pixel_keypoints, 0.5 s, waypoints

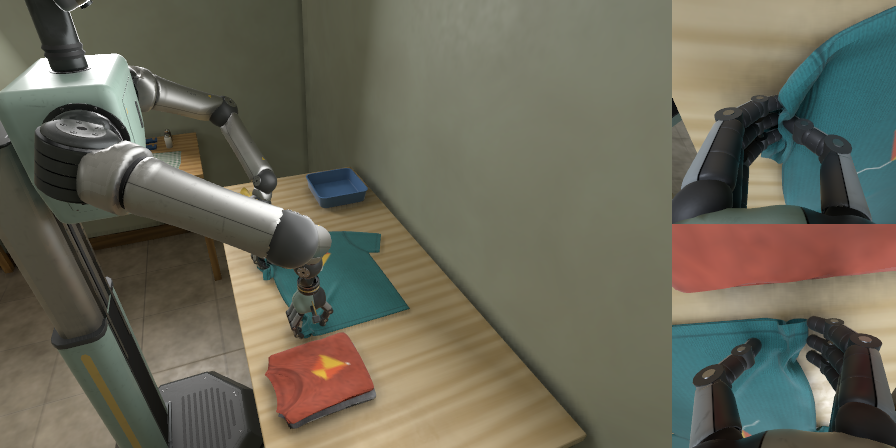R -73 291 1114, 0 82 57, -94 19 -28, 53, tips 0 -36 145, 23 34 147, 0 34 146, -23 34 146. L -241 133 1351, 1 82 57, 94 -20 28, 2, tips 0 7 142, 23 -7 144, 0 -12 145, -23 -7 145. Base. Camera 897, 0 -82 -57

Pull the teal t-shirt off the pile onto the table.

R472607504487646505461657503t500500500i500500500m500500500r500500500 L427515502433555501430556503t500495498i500501500m500506499r500501500 B500500500
